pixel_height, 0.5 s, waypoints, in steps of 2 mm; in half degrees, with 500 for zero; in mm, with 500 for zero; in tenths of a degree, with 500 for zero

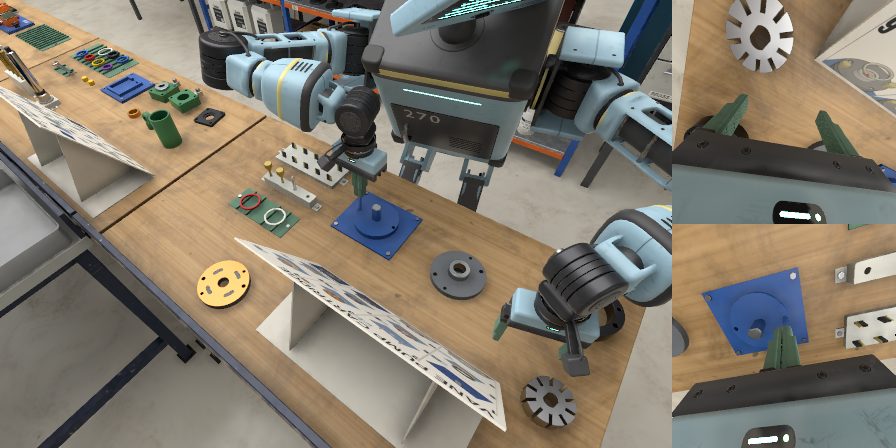R 12 615 597, 0 100 -1, -78 0 63, 0. L 288 643 244, 0 100 -1, -93 1 36, 95. Base. Camera 1522, -5 77 63, 100 7 0

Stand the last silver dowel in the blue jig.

R357182465500500500505 L529341440 B500500500
